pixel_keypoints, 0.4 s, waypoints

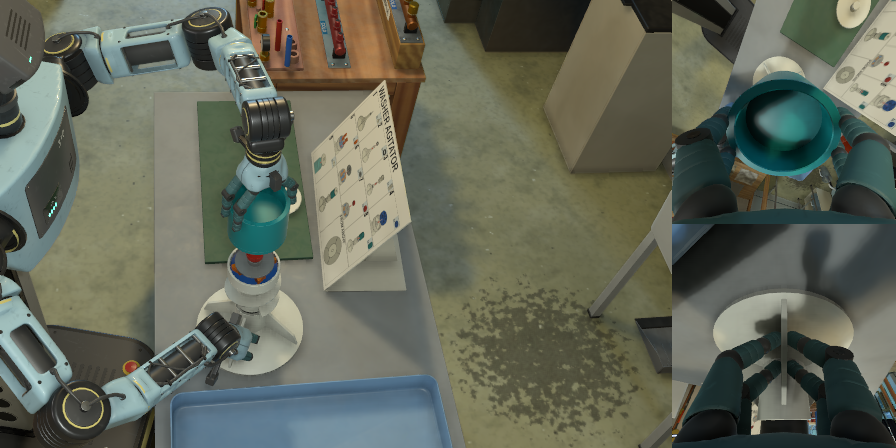R -204 244 1634, 5 19 98, -94 -33 11, 1, tips 19 -8 130, 19 9 131, -19 8 131, -19 -9 131. L -138 -35 1426, -12 59 80, 80 -41 43, 101, tips 19 58 131, 19 -59 131, -19 -59 132, -19 59 132. Base. Camera 1516, 12 -60 -79

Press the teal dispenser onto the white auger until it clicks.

R390670500404676500397672499t500508497i500483491m500486494r500518491 L424433496446480494396516498t499477503i501536502m501536502r501466503 B500500500
